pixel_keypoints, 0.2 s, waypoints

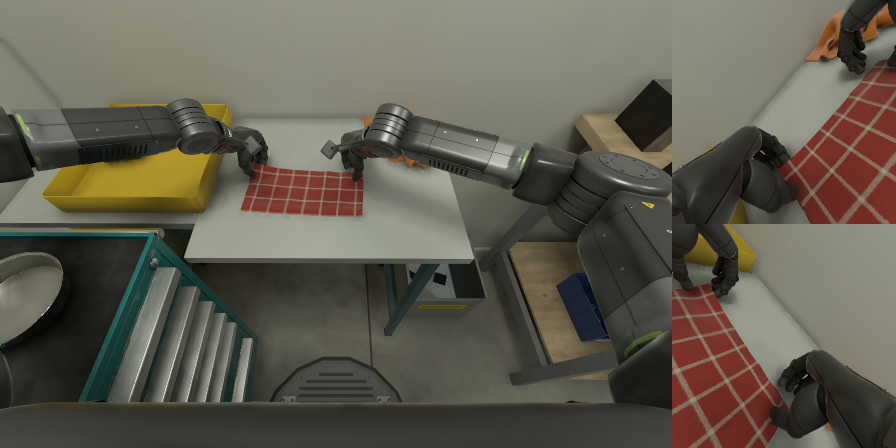R 39 -131 696, -1 53 85, -34 -80 50, 29, tips 15 25 124, 21 69 125, 4 69 125, -12 69 122, -27 71 110. L -195 -140 701, 1 53 85, -35 80 -50, 29, tips 15 -25 124, 21 -68 126, 4 -68 125, -13 -69 122, -27 -71 109. Base. Head 0 55. Camera 528, 0 -56 -83

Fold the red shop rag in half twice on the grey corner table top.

R521354513520419522512397515t500500500i500500500m501500500r500500500l500500500 L403349513414416520425392517t500500500i500500500m500500500r500500499l500500500 B500500500
